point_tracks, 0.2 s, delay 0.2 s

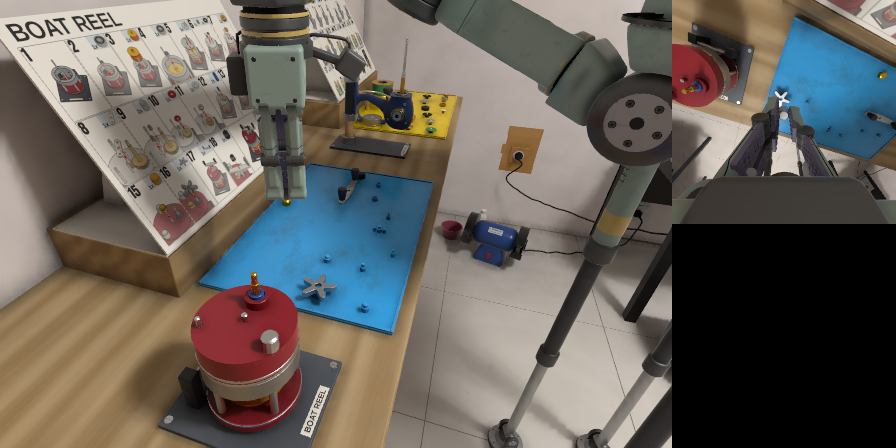R -57 -51 457, -1 83 55, -5 -55 83, 13. Camera 387, 1 -84 -55
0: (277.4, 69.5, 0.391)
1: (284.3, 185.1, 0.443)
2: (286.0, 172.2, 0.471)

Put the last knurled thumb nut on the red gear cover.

0: (215.4, 73.2, 0.305)
1: (234.0, 212.7, 0.362)
2: (235.6, 201.8, 0.379)
